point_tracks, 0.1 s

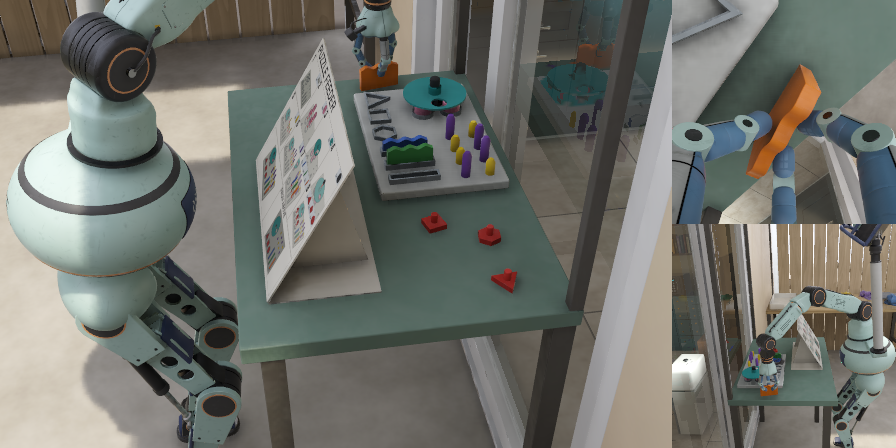R 96 -359 1912, 4 78 63, -30 -59 75, 23, tips 0 -19 146, 17 10 147, -17 10 147. Base. Camera 978, -3 -78 -63
0: (376.7, 16.8, 1.837)
1: (380.2, 70.0, 1.896)
2: (373.9, 61.6, 1.929)
3: (0.000, -0.019, 0.146)
4: (0.017, 0.010, 0.147)
5: (-0.017, 0.010, 0.147)
base: (0.000, 0.000, 0.000)

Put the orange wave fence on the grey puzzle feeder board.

0: (376.7, 18.2, 1.840)
1: (379.6, 70.5, 1.902)
2: (374.5, 63.8, 1.928)
3: (0.000, -0.014, 0.146)
4: (0.013, 0.008, 0.147)
5: (-0.012, 0.008, 0.147)
